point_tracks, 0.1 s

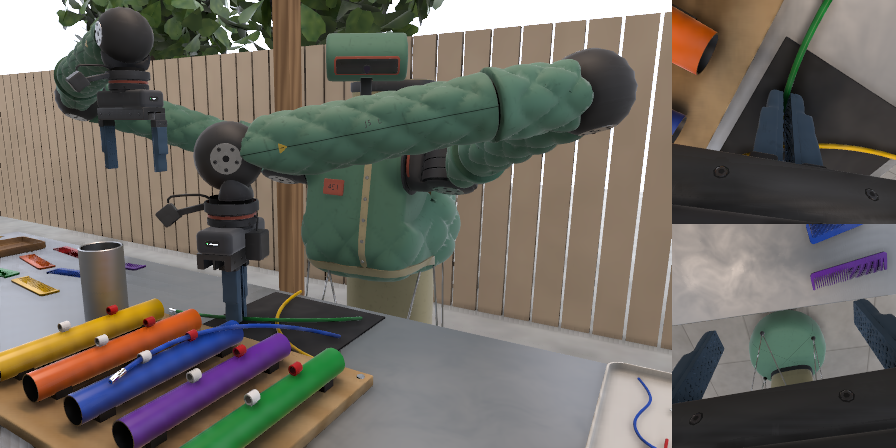R -346 -105 882, 0 98 20, -88 -10 46, 110. L -135 118 692, 0 98 20, 25 -20 95, 4. Camera 1127, 0 -98 -20
0: (128.4, 90.3, 0.858)
1: (161.5, 163.7, 0.852)
2: (108.8, 160.7, 0.912)
10: (231.5, 223.2, 0.668)
11: (239.1, 306.9, 0.704)
12: (231.3, 313.3, 0.681)

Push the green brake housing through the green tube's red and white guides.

0: (128.5, 90.2, 0.858)
1: (161.6, 163.6, 0.852)
2: (108.8, 160.6, 0.912)
10: (231.7, 203.7, 0.662)
11: (238.6, 289.6, 0.696)
12: (232.3, 294.5, 0.677)
